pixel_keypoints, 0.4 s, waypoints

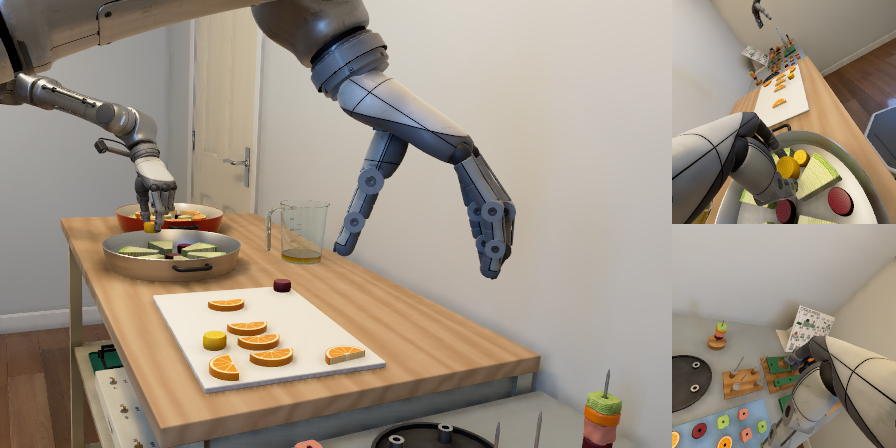R 68 21 518, -7 98 19, 96 11 -25, 104, tips 9 -10 133, 25 112 135, 7 113 135, -11 113 131. L -406 0 1343, -6 98 18, -71 -17 69, 17, tips 15 -27 134, 16 -73 135, 7 -49 68, -11 -47 60. Base. Camera 385, 7 -98 -19

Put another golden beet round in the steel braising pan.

R592321500509521500653548500 L308421575305494568311496580t500489498i501510498m500501501r500500500 B500500500
